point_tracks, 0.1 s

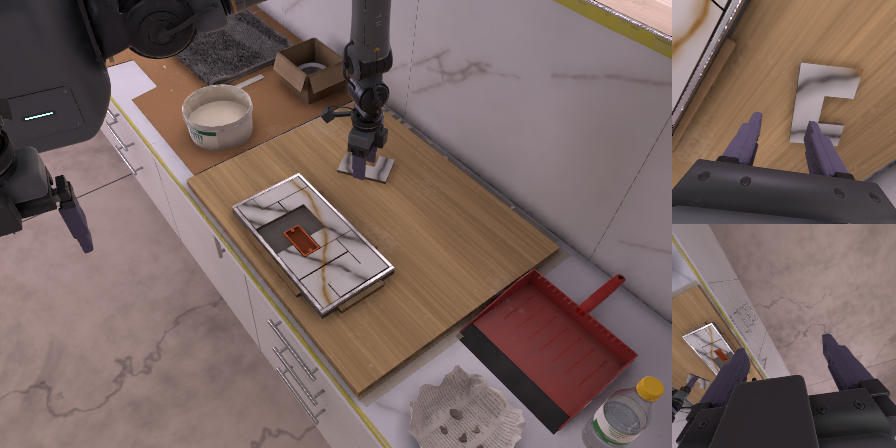R -334 31 622, 0 66 76, -92 30 -26, 94. L 66 -137 1309, 0 66 75, 41 -69 60, 54. Base. Camera 975, 0 -66 -76
0: (-16.8, 173.1, 0.532)
1: (87.4, 235.2, 0.637)
2: (-21.0, 267.7, 0.607)
10: (365.5, 123.8, 1.218)
11: (369.4, 154.6, 1.331)
12: (357.2, 174.4, 1.287)
base: (0.000, 0.000, 0.000)

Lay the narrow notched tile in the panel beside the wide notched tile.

0: (-16.5, 173.3, 0.532)
1: (87.6, 235.5, 0.637)
2: (-20.9, 267.9, 0.607)
10: (365.3, 118.5, 1.246)
11: (368.1, 148.8, 1.360)
12: (358.2, 168.6, 1.314)
